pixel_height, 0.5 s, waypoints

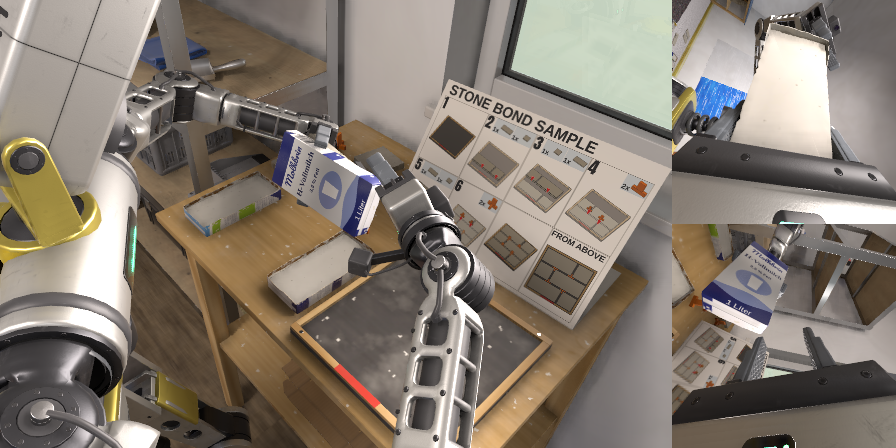R 67 420 569, -29 7 95, -42 -91 -6, 52. L -38 492 684, -4 -27 -96, 29 -92 25, 93. Base. Camera 726, 0 66 75, 100 0 0

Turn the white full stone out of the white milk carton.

R384178306500500500500 L289183265522538451486 B500500500
